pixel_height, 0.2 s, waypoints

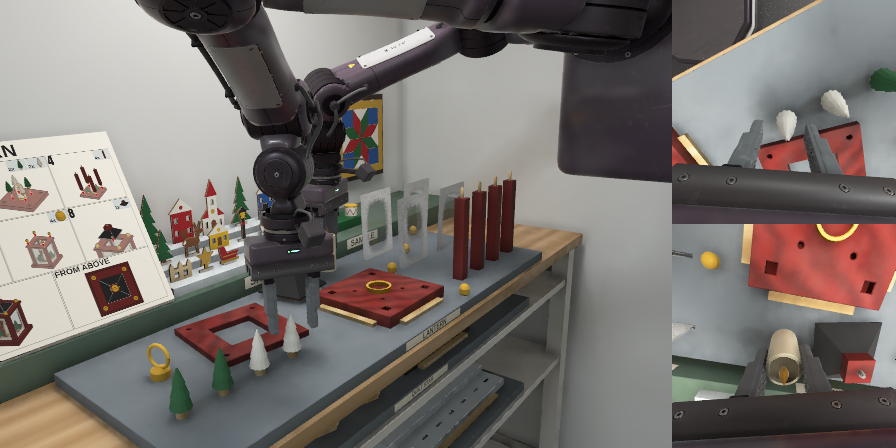R -27 305 998, 0 100 0, -42 0 -91, 33. L -69 320 700, 0 100 -1, -94 0 -34, 44. Base. Camera 391, -1 26 97, 100 3 0

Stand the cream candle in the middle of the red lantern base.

R331230116500500500467 L292320070 B500500500
